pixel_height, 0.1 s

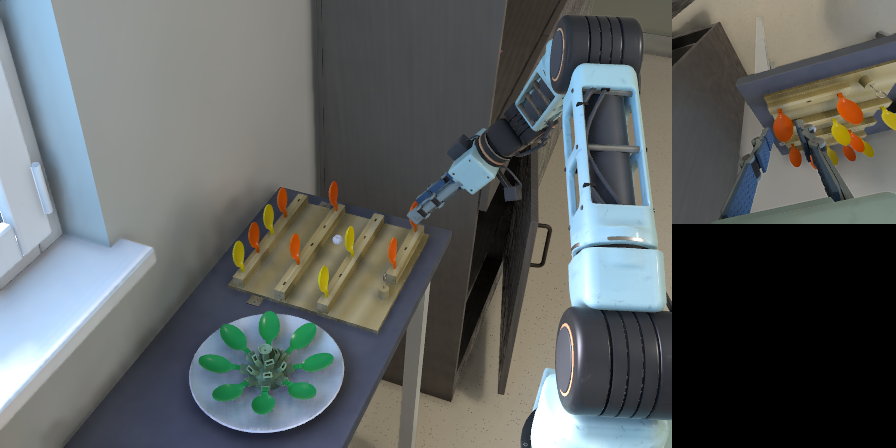R 159 883 1161, -55 80 23, -39 0 -92, 41. Base. Camera 968, 0 62 78, 100 0 0

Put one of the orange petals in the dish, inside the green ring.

R418207076500500500500
